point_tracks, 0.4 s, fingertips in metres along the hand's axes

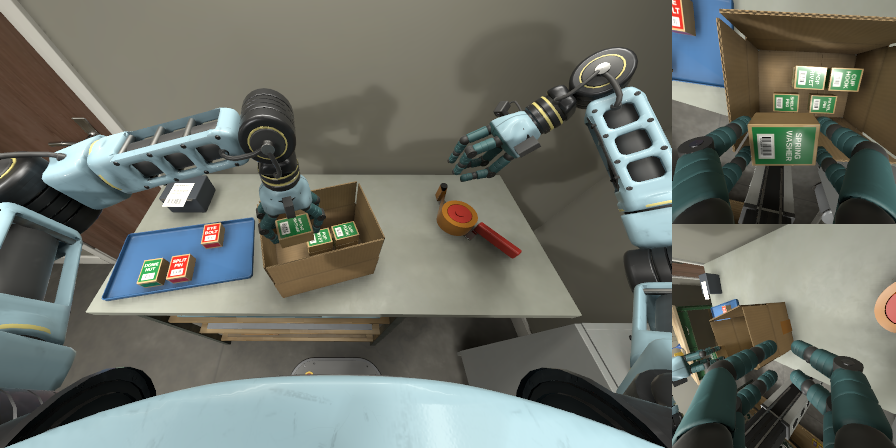R 273 -124 493, -62 45 65, 79 36 50, 14, tips 19 -15 131, 19 15 131, -19 15 131, -19 -15 131. L -86 4 462, -1 56 83, 95 -24 18, 65, tips 19 40 131, 19 -41 131, -19 -41 131, -19 40 131. Base. Head 0 55. Camera 617, 0 -57 -82
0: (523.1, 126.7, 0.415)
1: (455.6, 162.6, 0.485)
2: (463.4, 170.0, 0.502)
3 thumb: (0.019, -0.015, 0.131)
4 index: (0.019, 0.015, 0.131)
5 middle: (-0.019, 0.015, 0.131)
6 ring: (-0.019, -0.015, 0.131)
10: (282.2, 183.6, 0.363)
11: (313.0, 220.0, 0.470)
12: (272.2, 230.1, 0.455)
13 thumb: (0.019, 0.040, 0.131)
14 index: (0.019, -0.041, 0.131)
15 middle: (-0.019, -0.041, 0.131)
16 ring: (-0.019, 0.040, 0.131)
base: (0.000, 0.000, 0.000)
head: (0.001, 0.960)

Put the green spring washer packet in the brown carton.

0: (522.7, 126.5, 0.415)
1: (455.1, 162.4, 0.484)
2: (463.1, 170.0, 0.501)
10: (285.3, 186.0, 0.360)
11: (312.5, 223.5, 0.464)
12: (278.5, 231.4, 0.453)
13 thumb: (0.019, 0.033, 0.131)
14 index: (0.019, -0.029, 0.130)
15 middle: (-0.019, -0.028, 0.130)
16 ring: (-0.019, 0.028, 0.130)
